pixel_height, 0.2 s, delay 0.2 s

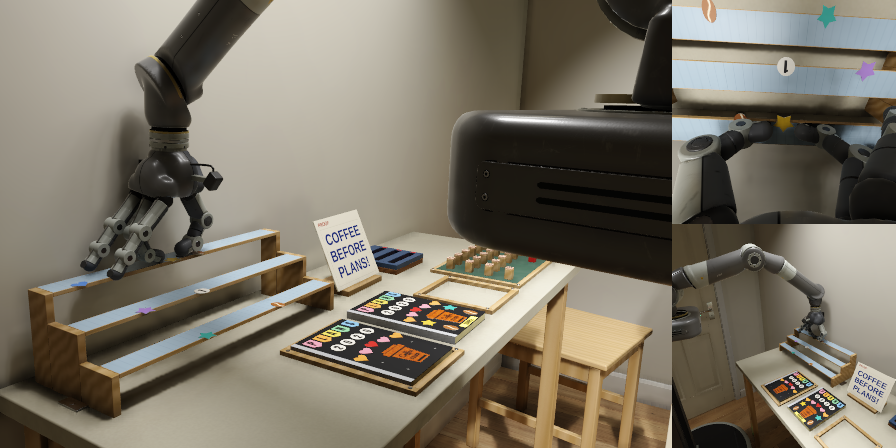R -262 261 955, -4 100 3, -55 0 -83, 26, tips 0 -26 158, 30 125 157, 0 23 160, -30 124 157. Base. Camera 399, 0 21 98, 100 -2 0

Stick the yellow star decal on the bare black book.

R169258136500500500492t500505501i500499501m500496501r500500500
